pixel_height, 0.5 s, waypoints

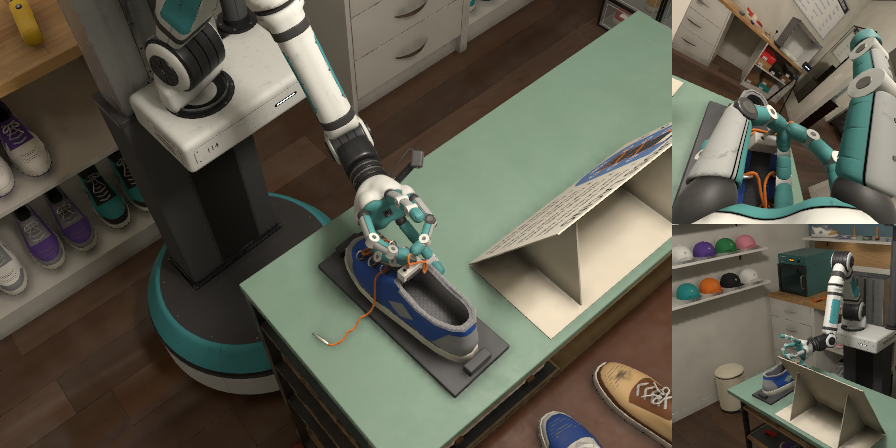R 37 948 606, 37 6 -93, -91 23 -35, 3, tips 0 -9 133, 100 -32 139, 7 7 134, -6 7 133, -99 -32 139. Base. Camera 1114, -7 81 58, 100 8 0

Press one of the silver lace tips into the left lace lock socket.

R410256162500500500497t500503498i500500500m496498498r502497497l500500500 B500500500
